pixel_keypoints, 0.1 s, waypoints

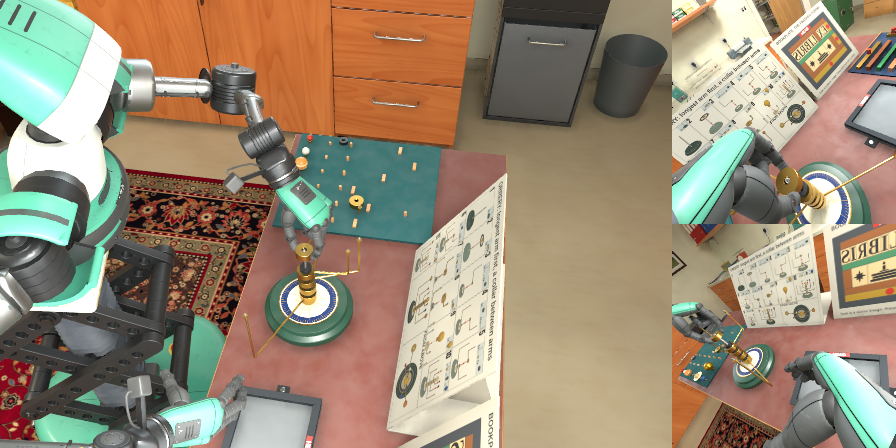R -214 249 1054, -14 -33 94, 97 16 19, 96, tips 15 -12 123, 21 106 124, 4 106 125, -13 107 122, -28 104 102. L -57 47 1203, -5 75 66, -84 -39 38, 16, tips 15 -25 124, 15 -66 125, 7 -45 63, -10 -43 56, -22 -42 51. Base. Camera 1869, -2 -67 -74

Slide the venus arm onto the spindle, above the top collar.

R362798500t500500500i500500500r500500500 L468463502463536499473542505t501483496i502515496m500500500r500500500l500500500 B500500500
